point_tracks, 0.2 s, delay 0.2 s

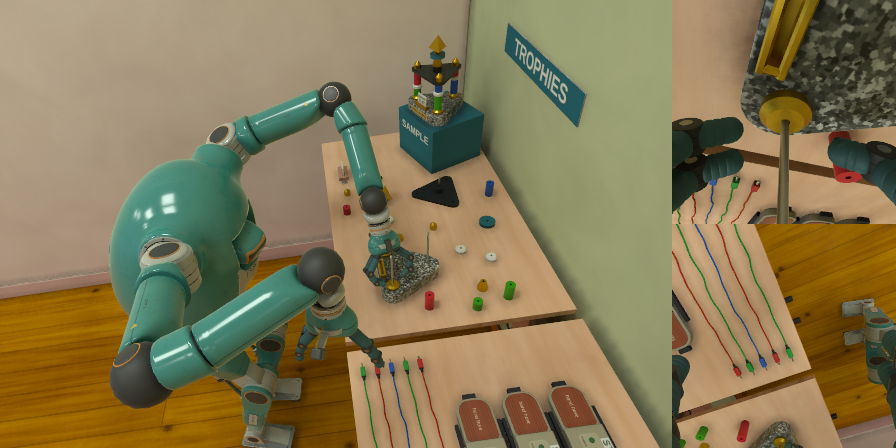R 6 242 857, 12 73 67, -96 -7 25, 126, tips 0 -75 146, 12 74 147, -12 74 147. L 158 156 1287, 26 92 30, 92 -32 21, 52, tips 0 36 132, 12 -33 133, -12 -33 133. Base. Camera 1056, -11 -74 -66
0: (329.8, 315.1, 0.777)
1: (377.1, 360.1, 0.838)
2: (300.5, 348.6, 0.875)
3: (0.000, -0.075, 0.146)
4: (0.012, 0.074, 0.147)
5: (-0.012, 0.074, 0.147)
10: (382.2, 239.8, 1.251)
11: (403.5, 274.6, 1.294)
12: (380.3, 283.7, 1.279)
13: (0.000, 0.036, 0.132)
14: (0.012, -0.033, 0.133)
15: (-0.012, -0.033, 0.133)
base: (0.000, 0.000, 0.000)

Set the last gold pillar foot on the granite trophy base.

0: (329.7, 315.1, 0.776)
1: (377.1, 360.0, 0.838)
2: (300.5, 348.6, 0.875)
10: (381.5, 211.2, 1.196)
11: (403.0, 248.5, 1.243)
12: (377.7, 257.1, 1.230)
13: (0.000, 0.036, 0.133)
14: (0.012, -0.035, 0.133)
15: (-0.012, -0.034, 0.134)
